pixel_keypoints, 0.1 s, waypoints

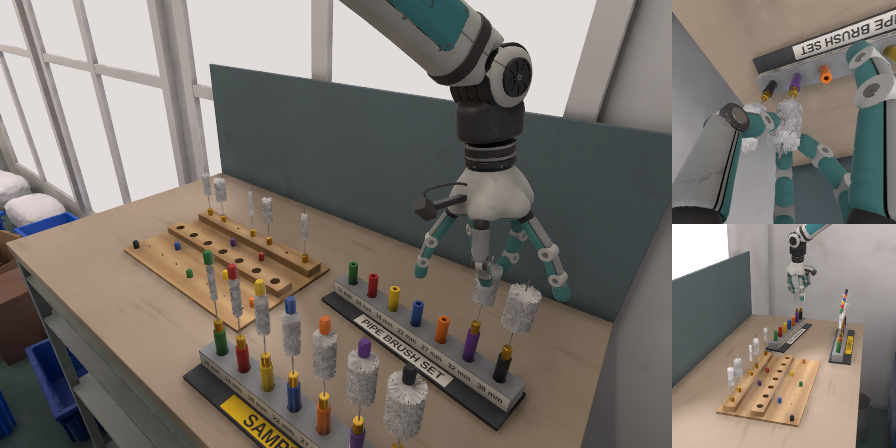R 212 63 551, 15 91 38, 51 -40 76, 25, tips 0 -20 146, 88 -29 145, 11 17 146, -12 16 147, -88 -29 145. Base. Camera 517, 2 -88 -47

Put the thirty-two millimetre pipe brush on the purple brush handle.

R652449504648578515653563495t500518491i501500500m491487492r510485491l500501500 B500500500
